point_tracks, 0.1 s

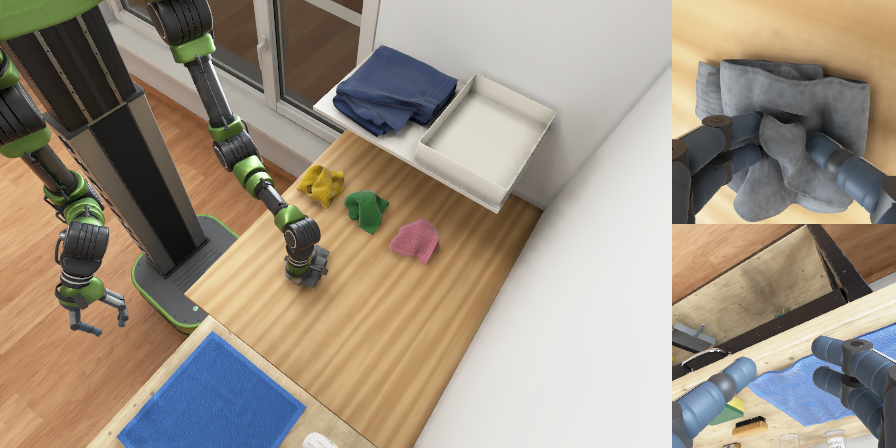R -537 237 1006, 20 77 61, 86 -43 27, 37, tips 0 -27 146, 12 27 146, -12 27 146. L -92 135 1324, 10 19 98, -38 91 -14, 29, tips 0 24 145, 12 -23 147, -12 -23 146. Base. Camera 1241, 5 -52 -85
0: (78.8, 289.3, 0.933)
1: (95.2, 329.6, 0.998)
2: (119.5, 317.5, 1.014)
3: (0.000, -0.027, 0.146)
4: (0.012, 0.027, 0.146)
5: (-0.012, 0.027, 0.146)
10: (298.0, 262.6, 1.207)
11: (302.2, 273.9, 1.321)
12: (308.4, 259.1, 1.328)
13: (0.000, 0.024, 0.145)
14: (0.012, -0.023, 0.147)
15: (-0.012, -0.023, 0.146)
base: (0.000, 0.000, 0.000)

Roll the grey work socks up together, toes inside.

0: (78.8, 289.3, 0.933)
1: (95.2, 329.6, 0.998)
2: (119.5, 317.6, 1.014)
3: (0.000, -0.028, 0.145)
10: (298.0, 263.6, 1.208)
11: (303.5, 271.3, 1.325)
12: (308.5, 259.2, 1.328)
13: (0.000, 0.019, 0.145)
14: (0.012, -0.018, 0.147)
15: (-0.012, -0.019, 0.146)
